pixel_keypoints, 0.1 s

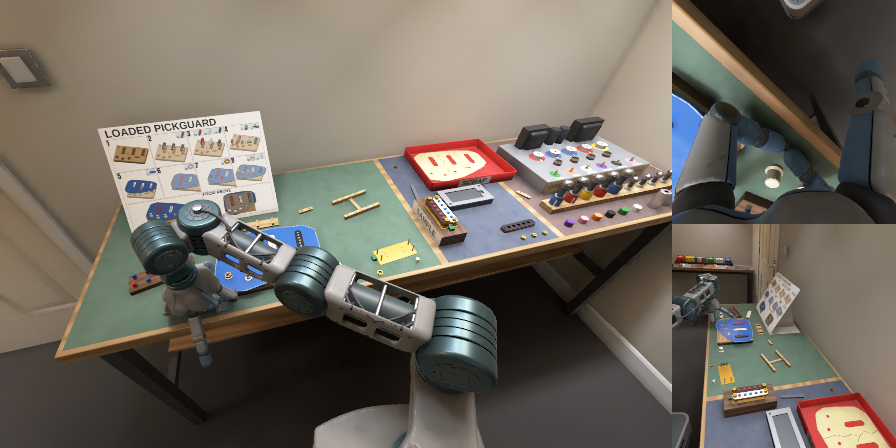R -303 206 688, -3 64 77, -97 18 -19, 6, tips 0 -12 127, 115 0 146, 0 13 127, -124 0 138. Base. Head -3 44. Camera 616, 0 -72 -69

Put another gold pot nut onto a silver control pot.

R352588490375624490366627492t500502498i499500500m500496496r500500500 B500500500 E500500
